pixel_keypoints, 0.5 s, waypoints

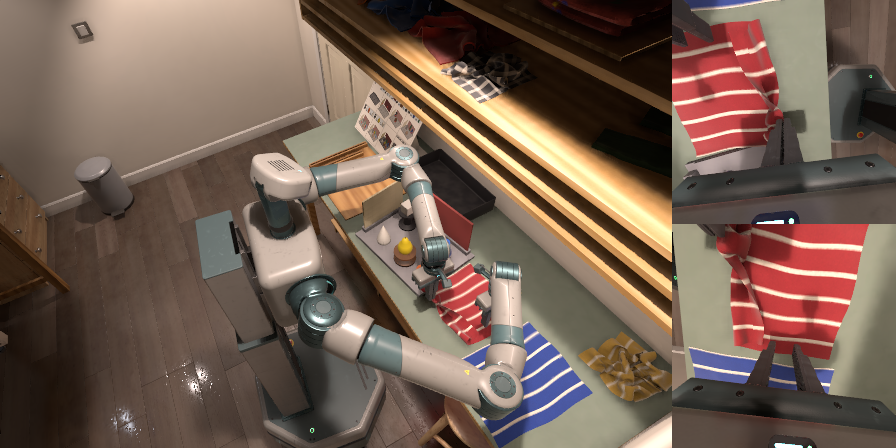R 499 310 1346, 11 66 75, 89 -40 21, 32. L 323 244 1419, 11 65 75, -89 40 -21, 2. Base. Camera 1318, -11 -65 -75

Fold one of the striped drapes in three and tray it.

R659612490645647491659636491 L583589501577620500585615502 B500500499
